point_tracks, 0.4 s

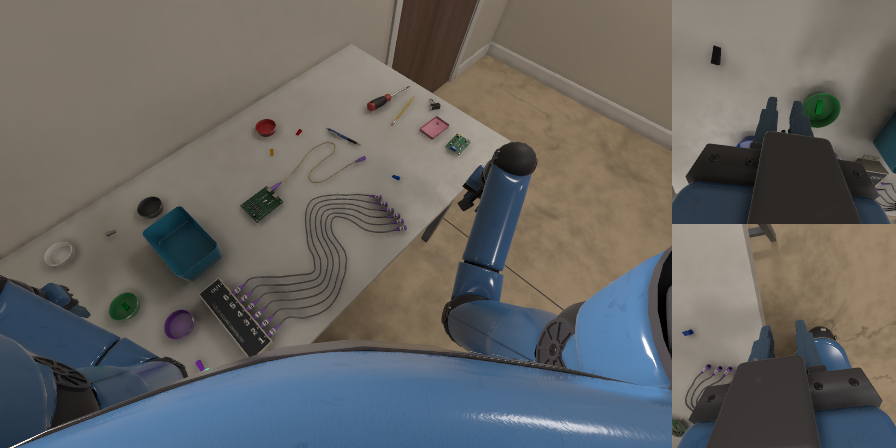R 363 -58 828, 7 29 95, 75 62 -24, 30. L -588 210 711, -5 42 91, 67 -66 34, 19. Base. Head -6 62. Camera 802, 0 -47 -88
0: (491.2, 182.3, 0.713)
1: (464.6, 195.4, 0.834)
2: (480.8, 206.9, 0.822)
10: (31.6, 306.5, 0.602)
11: (83.5, 309.4, 0.717)
12: (67.1, 322.5, 0.704)
base: (0.000, 0.000, 0.000)
head: (-0.104, 1.082)

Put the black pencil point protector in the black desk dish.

0: (491.2, 182.3, 0.713)
1: (464.6, 195.4, 0.834)
2: (480.9, 206.9, 0.821)
10: (-11.6, 329.7, 0.589)
11: (48.9, 329.4, 0.704)
12: (30.7, 341.7, 0.692)
head: (-0.101, 1.082)
